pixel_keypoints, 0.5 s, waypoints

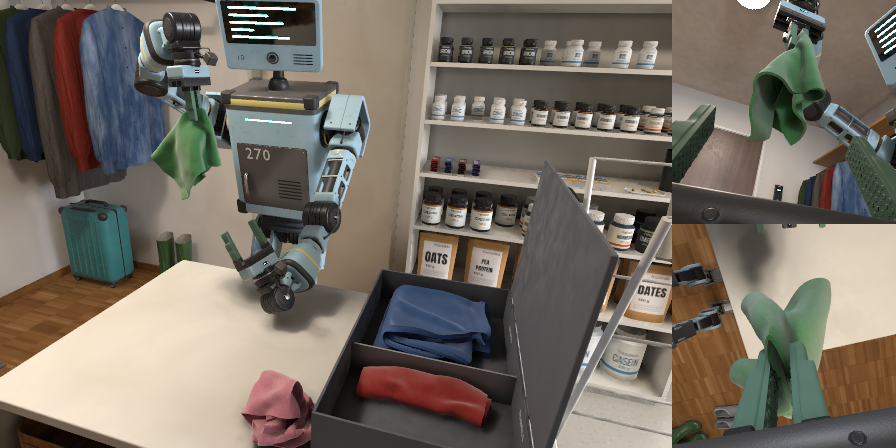R -361 -278 1130, 6 95 31, -31 31 -90, 11. L -252 17 1154, -46 -88 -6, 45 -30 84, 100. Base. Camera 1467, 4 -94 -35

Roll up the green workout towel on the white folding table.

R352264500362337497357338503
